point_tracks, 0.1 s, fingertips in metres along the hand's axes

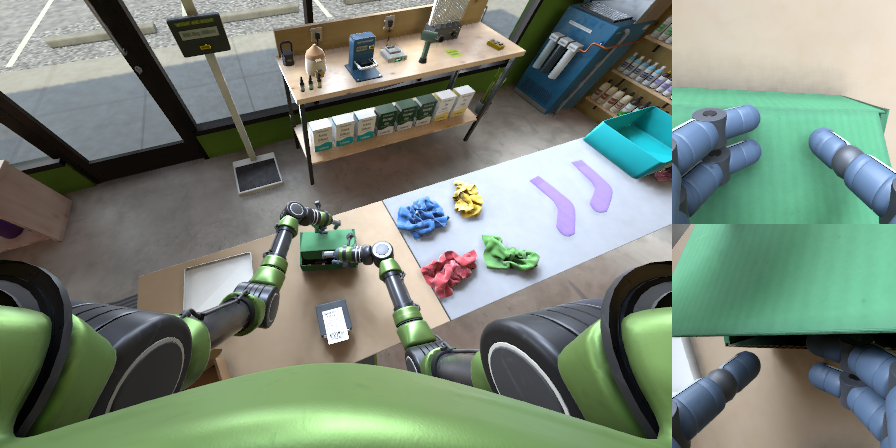R -24 136 923, -56 22 80, 82 26 50, 28, tips 0 -23 146, 12 22 146, -12 22 147. L -27 20 1011, 27 31 91, 95 -21 -22, 29, tips 0 24 145, 12 -23 146, -12 -21 147. Base. Head 0 60. Camera 1806, 0 -50 -87
0: (347.0, 253.6, 0.827)
1: (324.0, 255.7, 0.911)
2: (334.1, 257.9, 0.935)
3 thumb: (0.000, -0.023, 0.146)
4 index: (0.012, 0.022, 0.146)
5 middle: (-0.012, 0.022, 0.147)
10: (319.7, 218.7, 0.902)
11: (334.1, 226.4, 1.006)
12: (323.6, 228.6, 1.016)
13 thumb: (0.000, 0.024, 0.145)
14 index: (0.012, -0.023, 0.146)
15 middle: (-0.012, -0.021, 0.147)
base: (0.000, 0.000, 0.000)
head: (0.002, 1.051)

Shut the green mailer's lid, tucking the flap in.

0: (347.0, 254.0, 0.831)
1: (323.9, 256.0, 0.915)
2: (334.3, 258.3, 0.940)
3 thumb: (0.000, -0.023, 0.145)
4 index: (0.012, 0.026, 0.148)
10: (319.9, 219.6, 0.904)
11: (334.5, 227.0, 1.008)
12: (323.6, 229.4, 1.019)
13 thumb: (0.000, 0.024, 0.146)
15 middle: (-0.012, -0.025, 0.148)
